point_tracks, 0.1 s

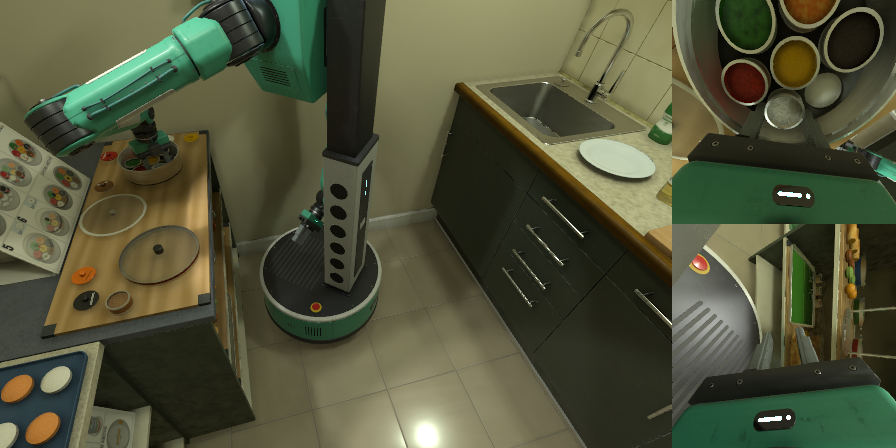R -155 67 1468, -56 83 -6, -46 -37 -81, 34. L -602 -189 1223, -2 70 71, 72 -48 50, 53. Base. Camera 1613, 2 -70 -71
0: (313.6, 215.2, 1.475)
1: (300.7, 241.4, 1.490)
2: (293.5, 237.1, 1.446)
10: (146.9, 137.2, 1.138)
11: (169.2, 163.5, 1.241)
12: (148.7, 172.2, 1.205)
base: (0.000, 0.000, 0.000)

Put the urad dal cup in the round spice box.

0: (313.5, 215.1, 1.475)
1: (300.6, 241.4, 1.490)
2: (293.4, 237.1, 1.446)
10: (147.5, 138.0, 1.140)
11: (171.8, 163.4, 1.247)
12: (147.1, 173.9, 1.203)
